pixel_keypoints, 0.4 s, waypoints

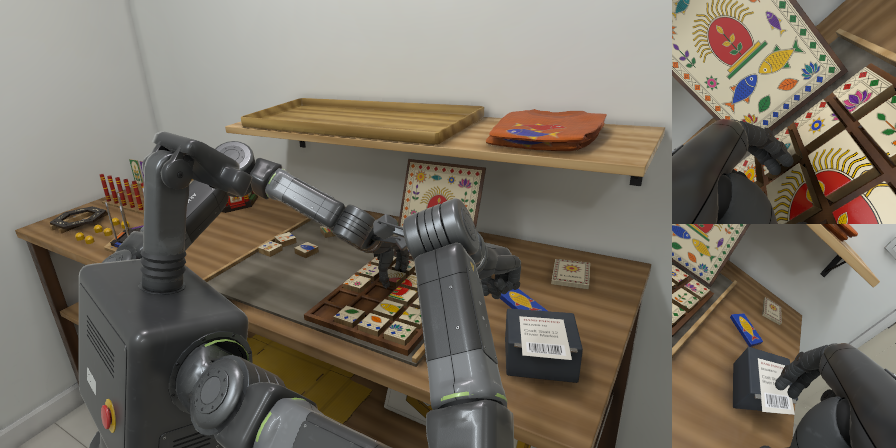R 218 119 779, 20 84 51, 63 -51 58, 54, tips 15 12 124, 24 81 126, 6 82 125, -10 40 66, -22 39 59. L 136 118 1220, 15 84 52, -56 51 -66, 53, tips 14 -12 124, 24 -80 125, 6 -81 125, -10 -43 56, -22 -42 51. Base. Camera 1450, -9 -91 -40

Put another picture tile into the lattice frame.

R637519500631637502652596498t500500500i500500500m500500500r500500500l501499500 L547491507543569504561542507t500501500i500499500m500499500r500502506l501502505 B500500500
